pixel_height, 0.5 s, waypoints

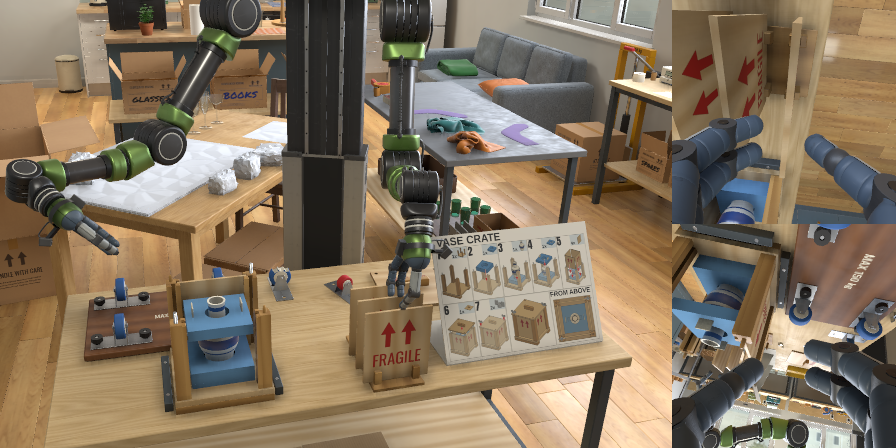R -486 674 1393, 71 70 11, -39 25 89, 30, tips 0 -24 145, 12 23 146, -12 23 146. L 150 733 1300, -22 98 3, 24 8 -97, 31, tips 0 24 145, 12 -24 147, -12 -23 147. Base. Camera 952, 1 40 92, 100 -2 0

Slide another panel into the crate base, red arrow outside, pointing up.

R110246278500500501499t500500500i500500500m500500500 L399308188500500500484t500493500i500511500m500509500 B500499500
